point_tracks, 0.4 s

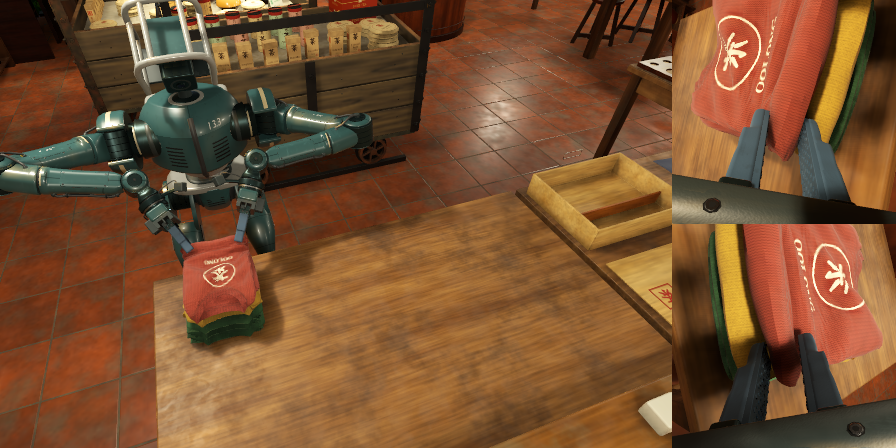R -376 60 1076, 63 78 4, 19 -10 -98, 23. L -252 36 1099, -19 97 -14, -20 11 97, 24. Base. Camera 1691, -2 -73 -68
0: (157.4, 210.0, 1.072)
1: (188.9, 247.0, 1.097)
2: (186.3, 246.2, 1.055)
10: (248.3, 192.5, 1.116)
11: (238.4, 237.4, 1.120)
12: (238.0, 236.1, 1.077)
base: (0.000, 0.000, 0.000)

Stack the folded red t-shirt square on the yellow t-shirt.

0: (155.0, 209.7, 1.067)
1: (186.9, 246.8, 1.096)
2: (184.0, 246.1, 1.050)
10: (249.9, 191.2, 1.114)
11: (239.9, 236.0, 1.120)
12: (239.7, 234.9, 1.077)
